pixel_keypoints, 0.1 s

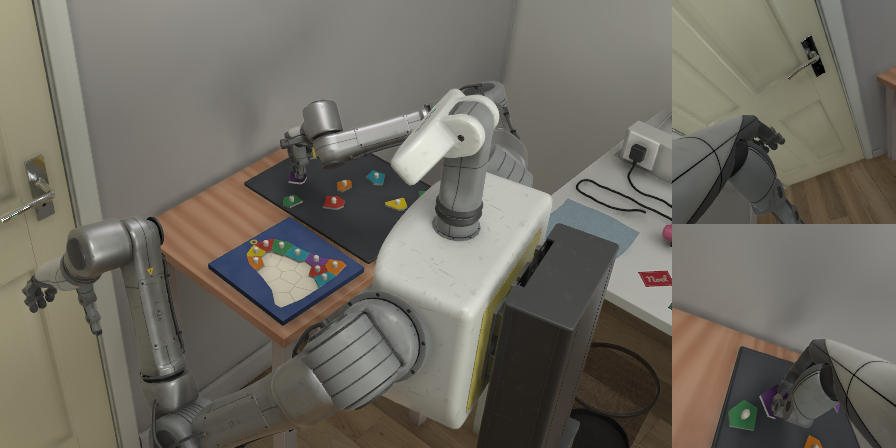R -90 -126 2158, -2 77 64, -38 -60 70, 1, tips 16 36 134, 17 61 136, 7 47 77, -11 43 68. L -451 149 1564, -3 78 63, 86 34 -38, 104, tips 9 10 133, 25 -112 135, 6 -113 135, -11 -113 131. Base. Camera 1341, 3 -77 -63

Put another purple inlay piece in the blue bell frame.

R458365490461431492456427489t501504499i500497499m500500500r500500500 L226550500264650500211609500 B500500500
